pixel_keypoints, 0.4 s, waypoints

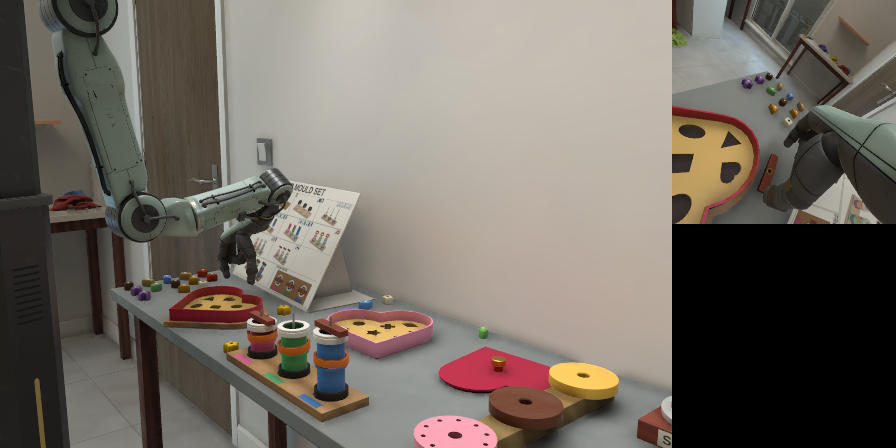R -248 129 1582, 1 99 16, -75 -10 65, 48, tips 20 10 149, 20 102 150, 7 52 89, -13 49 80. Base. Camera 1262, -1 -98 -17

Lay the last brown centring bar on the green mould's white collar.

R402531506413602508395596506t500501500i500500500m500500500r499500500 B500500500
